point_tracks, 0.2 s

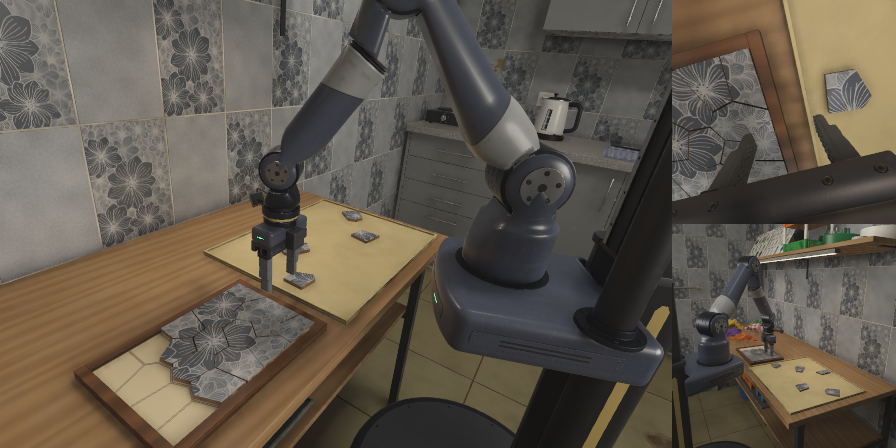R -113 104 747, -8 91 41, 51 -31 80, 68. Base. Camera 479, 8 -91 -41
0: (279.7, 220.2, 0.697)
1: (263.9, 284.7, 0.711)
2: (291.7, 266.0, 0.782)
base: (0.000, 0.000, 0.000)

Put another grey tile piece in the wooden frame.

0: (292.7, 215.9, 0.734)
1: (280.1, 278.4, 0.746)
2: (300.3, 259.2, 0.821)
